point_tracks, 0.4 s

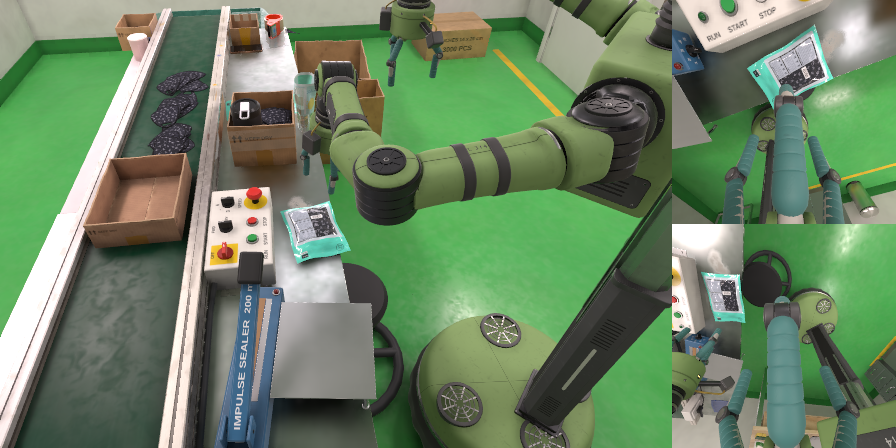R 149 -320 938, 0 72 70, 60 -56 57, 102. L -22 -104 942, -9 66 74, -27 -74 62, 74. Camera 805, 0 -72 -70
0: (411.1, 16.7, 0.854)
1: (389.0, 85.4, 0.903)
2: (418.0, 65.1, 0.973)
10: (329.5, 129.6, 0.853)
11: (319.5, 161.0, 0.972)
12: (330.7, 190.1, 0.913)

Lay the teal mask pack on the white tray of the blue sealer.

0: (411.1, 16.7, 0.855)
1: (389.0, 85.4, 0.903)
2: (418.0, 65.1, 0.973)
10: (322.9, 159.7, 0.956)
11: (314.6, 184.8, 1.074)
12: (324.1, 211.7, 1.017)
